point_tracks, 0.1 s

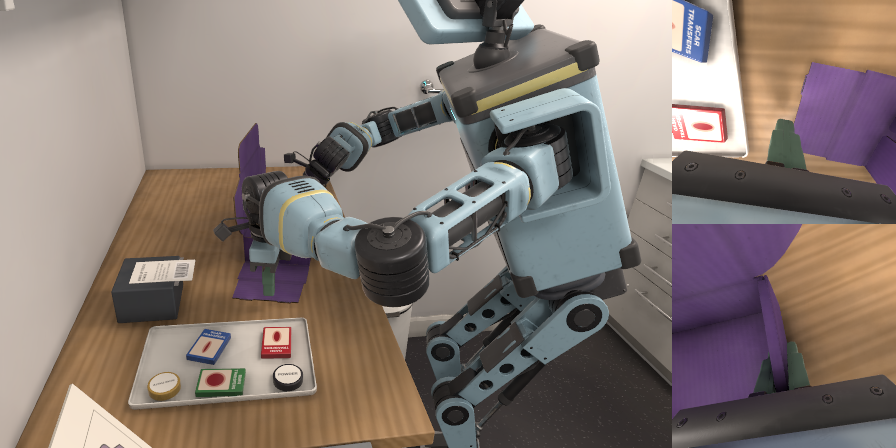R -129 -25 1342, -56 72 40, 6 -45 89, 10. L -133 128 986, -4 89 45, 7 -45 89, 0. Base. Camera 1409, 4 -89 -45
0: (311.5, 180.1, 1.293)
1: (286.5, 216.2, 1.328)
2: (288.1, 211.3, 1.355)
10: (267.0, 234.6, 0.931)
11: (269.1, 284.9, 0.995)
12: (267.2, 290.6, 0.977)
base: (0.000, 0.000, 0.000)

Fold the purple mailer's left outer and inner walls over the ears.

0: (311.5, 186.4, 1.303)
1: (285.8, 221.3, 1.338)
2: (287.4, 216.4, 1.364)
10: (265.8, 236.8, 0.934)
11: (268.1, 286.9, 0.997)
12: (266.2, 292.6, 0.979)
